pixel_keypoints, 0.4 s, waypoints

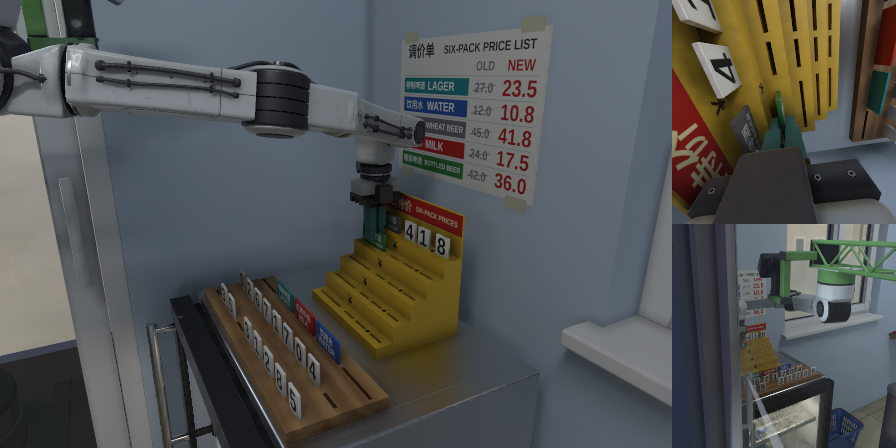R 83 19 1053, 1 95 31, -89 14 -43, 10. Base. Camera 492, -1 -95 -30

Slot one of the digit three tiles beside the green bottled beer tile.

R527413488534493490519497487 B500500500
